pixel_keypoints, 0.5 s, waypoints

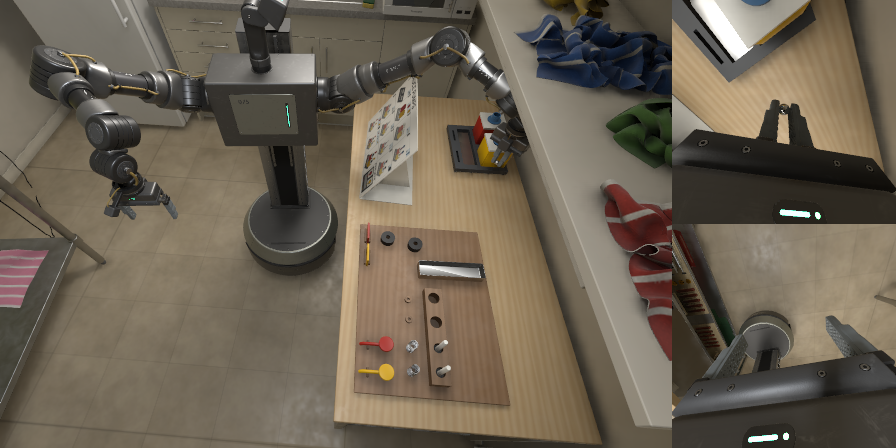R -532 -28 954, -2 54 84, -100 2 -3, 110. L 553 -216 1118, -3 55 83, 66 63 -40, 14. Base. Camera 949, 2 -55 -84

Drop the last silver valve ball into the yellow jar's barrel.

R297445500 L687316525672363525667357521 B500500500
